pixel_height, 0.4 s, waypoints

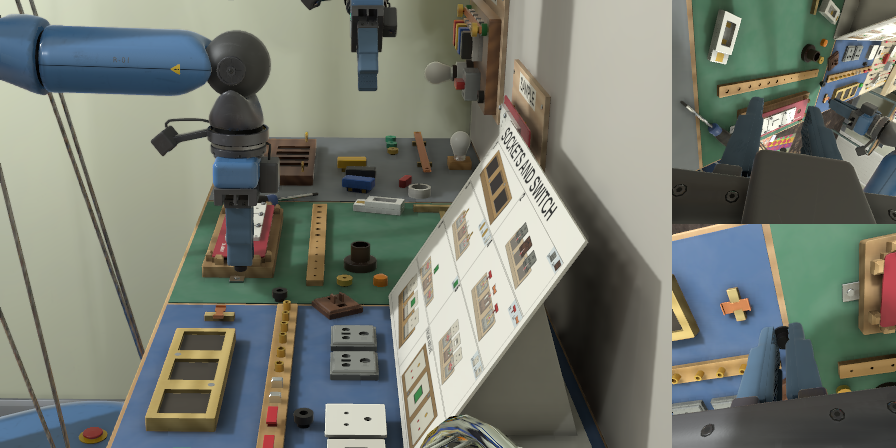R -110 443 1141, 0 100 -1, 1 1 100, 11. L 50 311 1542, 1 70 -71, -1 -71 -71, 36. Base. Camera 510, 0 34 94, 100 -1 0

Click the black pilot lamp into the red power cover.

R239224065501500500496 L367074199500500500500 B500500500
